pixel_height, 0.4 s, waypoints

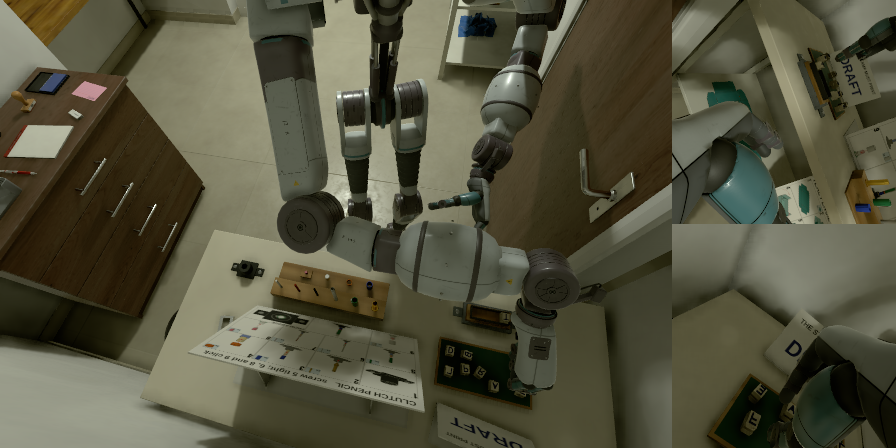R 306 814 58, -1 100 -4, -17 -4 -98, 13, tips 21 34 153, 23 81 154, 9 55 93. L 225 876 422, -88 15 -45, -46 -47 75, 119, tips 21 14 152, 30 -130 154, 6 -130 154. Base. Camera 890, -9 89 45, 100 10 0

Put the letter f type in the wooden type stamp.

R518367032499503499499t500500500i500500500m500500500 L446227014t500500500i500500500m500500500 B500500500
